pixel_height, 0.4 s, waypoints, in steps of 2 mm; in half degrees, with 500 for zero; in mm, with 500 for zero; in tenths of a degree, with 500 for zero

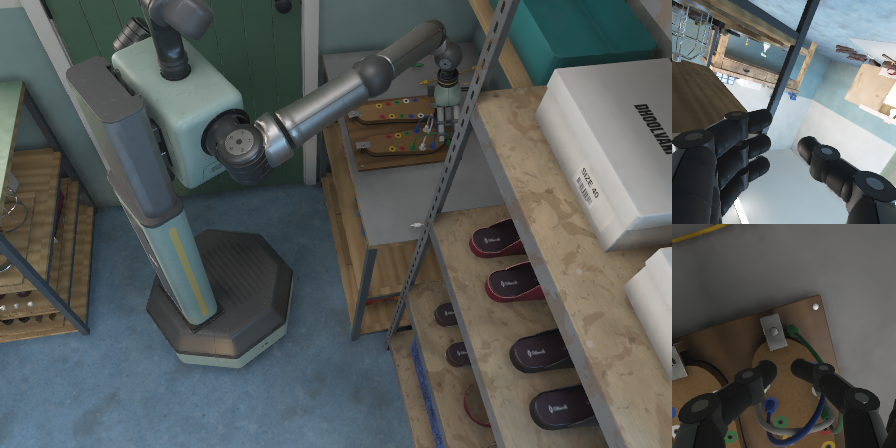R 392 1193 1157, 19 98 -7, -3 -6 -100, 11, tips 0 -15 145, 23 102 129, 0 13 147, -23 100 131. L -628 1526 1091, -70 6 -71, 69 30 -65, 22, tips 0 21 145, 23 -19 147, 0 -19 147, -23 -19 147. Base. Camera 2089, 4 84 54, 100 -4 0

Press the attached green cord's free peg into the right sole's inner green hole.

R444125434500501500501t500500501i500500500m500500500r500503498 L136191282t500501500i500500500m500500500r500500500 B500500500
